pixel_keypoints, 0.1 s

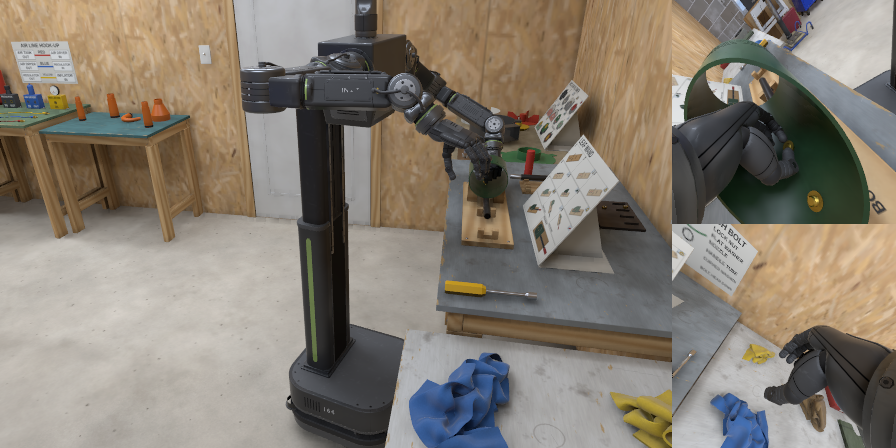R 261 -101 985, 21 92 34, 87 -2 -49, 45, tips 12 11 105, 18 67 105, 3 68 105, -11 68 102, -23 70 92. L 541 -149 1775, 2 89 45, 24 -44 87, 5, tips 15 -26 91, 16 -48 92, 5 -37 57, -8 -34 50, -18 -34 46. Base. Camera 1595, -3 -90 -43

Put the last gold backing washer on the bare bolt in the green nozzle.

R621335500614425499643422502t500500500m500500500r500500500 L652392502648439499648441504t501496499i501505498m500500500r500500500l500500500 B500500500
